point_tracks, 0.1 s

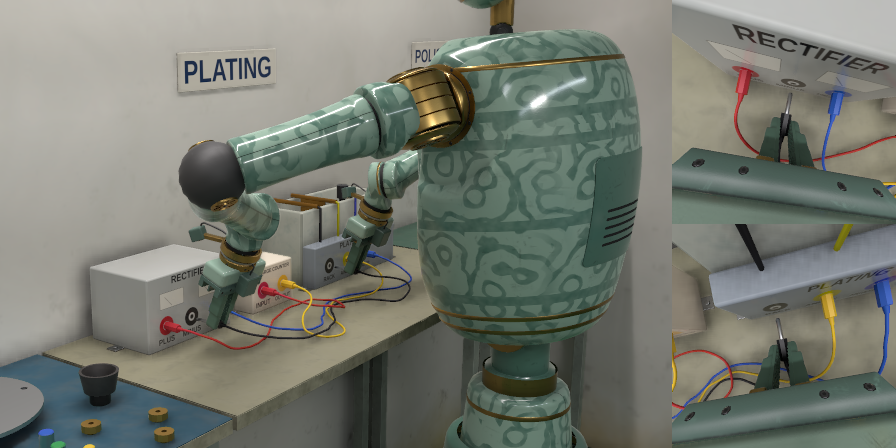R 36 90 1977, -32 85 42, 57 -18 80, 13. L -206 166 1638, -32 86 40, 57 -17 80, 13. Base. Camera 578, 1 -97 -22
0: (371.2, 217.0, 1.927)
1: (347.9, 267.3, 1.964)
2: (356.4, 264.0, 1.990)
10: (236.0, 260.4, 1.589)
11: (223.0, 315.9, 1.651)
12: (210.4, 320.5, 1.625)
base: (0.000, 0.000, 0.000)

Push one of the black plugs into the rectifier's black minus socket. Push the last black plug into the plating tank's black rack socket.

0: (371.6, 217.1, 1.927)
1: (350.0, 266.8, 1.969)
2: (355.2, 264.7, 1.985)
10: (236.4, 260.3, 1.589)
11: (220.9, 316.6, 1.645)
12: (213.2, 319.5, 1.629)
